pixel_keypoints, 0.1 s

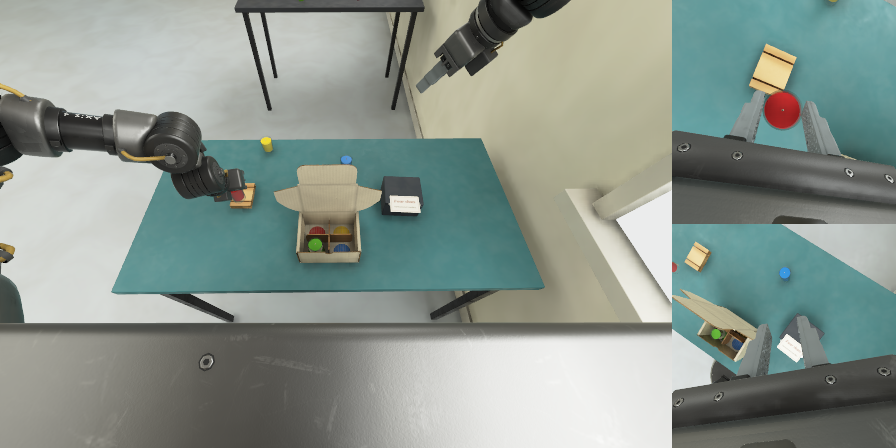R 186 -286 497, -36 12 93, 70 -62 35, 30. L -288 -107 692, -11 -8 99, 98 -17 9, 43. Base. Head 0 60. Camera 715, 0 -50 -87

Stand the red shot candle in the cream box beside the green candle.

R647210502 L389455462415456468394460471
